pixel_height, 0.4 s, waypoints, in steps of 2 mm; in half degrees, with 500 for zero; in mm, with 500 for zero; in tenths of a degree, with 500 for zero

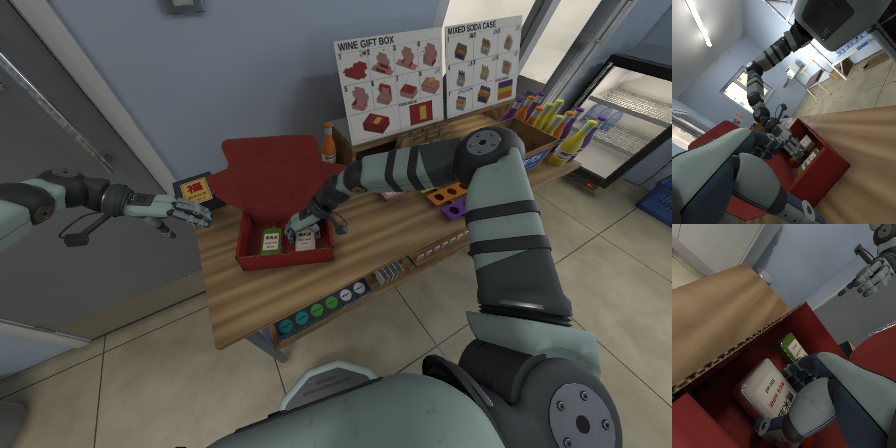R -89 542 368, 0 100 1, -99 0 -13, 53, tips 12 7 104, 18 73 105, 3 73 106, -10 73 102. L -336 411 307, 34 94 5, -93 35 -11, 81, tips 13 11 103, 18 -89 104, 3 -90 105, -10 -90 102. Base. Camera 1366, 0 79 62, 100 0 0

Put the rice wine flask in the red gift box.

R304238412500500500495t500501500i500500500m500500500r500500500 L188228477500500501500t500500500i500500500m500500500r500500500 B500500500
